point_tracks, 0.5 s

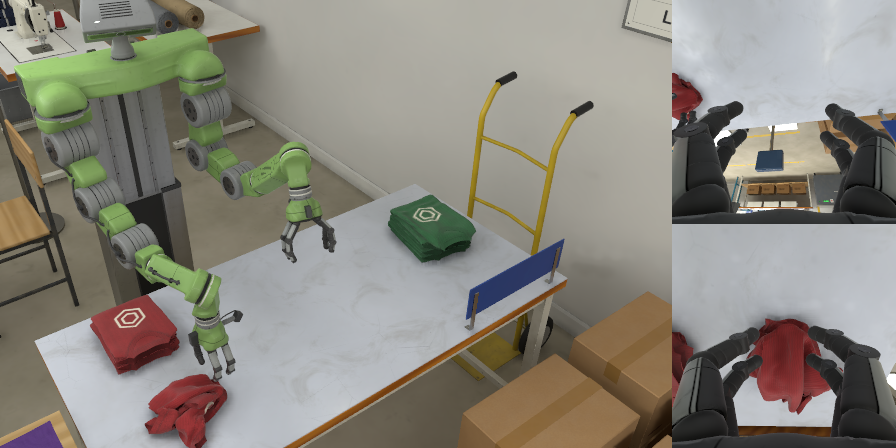R -305 356 1654, 1 82 57, 62 44 -64, 54, tips 18 -35 147, 18 35 147, -18 35 147, -18 -35 146. L -70 73 1770, 14 95 27, 91 -23 34, 92, tips 19 54 147, 18 -54 147, -18 -54 147, -18 54 147. Base. Camera 1322, -1 -82 -57
0: (208.5, 329.3, 1.586)
1: (206.7, 355.6, 1.678)
2: (221.5, 372.6, 1.630)
3: (0.018, -0.035, 0.147)
4: (0.018, 0.035, 0.147)
5: (-0.018, 0.035, 0.147)
6: (-0.018, -0.035, 0.146)
10: (302.1, 207.5, 1.738)
11: (328.1, 245.1, 1.789)
12: (289.8, 255.4, 1.751)
13: (0.019, 0.054, 0.147)
14: (0.018, -0.054, 0.147)
15: (-0.018, -0.054, 0.147)
16: (-0.018, 0.054, 0.147)
base: (0.000, 0.000, 0.000)

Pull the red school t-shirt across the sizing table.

0: (191.5, 344.6, 1.543)
1: (190.5, 371.3, 1.634)
2: (205.7, 388.4, 1.588)
5: (-0.018, 0.035, 0.146)
6: (-0.018, -0.034, 0.146)
10: (311.7, 198.1, 1.802)
11: (338.8, 236.0, 1.833)
12: (300.7, 245.1, 1.800)
13: (0.019, 0.055, 0.147)
